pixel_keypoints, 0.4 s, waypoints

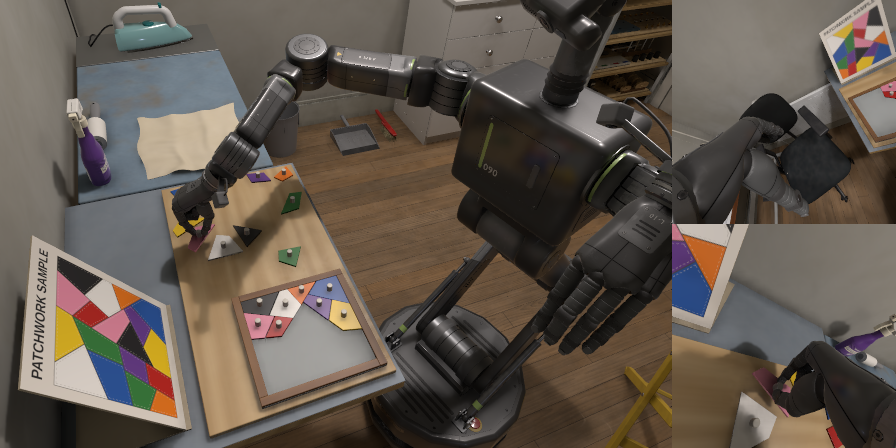R -307 14 1030, -4 71 71, -100 -1 -5, 2, tips 15 33 124, 16 55 126, 7 44 67, -10 41 60, -22 40 54. L 272 88 529, -4 71 70, 80 -40 45, 96, tips 15 12 123, 21 -106 124, 4 -106 125, -13 -107 122, -28 -104 102. Camera 819, 5 -71 -71

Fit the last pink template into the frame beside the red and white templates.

R372467465384526471377531465t501507498i501493498m500500500r500500500l500500501 L788503500
